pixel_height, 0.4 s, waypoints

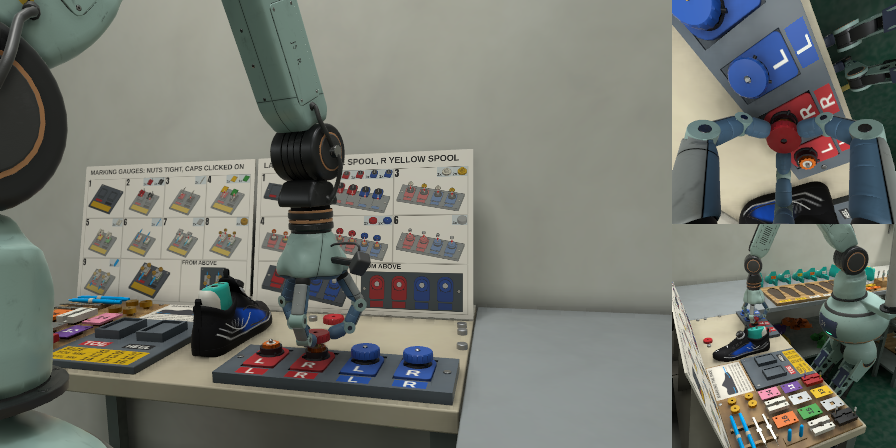R -35 224 691, 0 100 0, -98 0 -22, 33, tips 0 -24 132, 21 11 132, -22 12 132. Base. Camera 265, 0 10 100, 100 4 0

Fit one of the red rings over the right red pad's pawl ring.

R315345032500501500485t500504498i495497497m506497497 B499500500
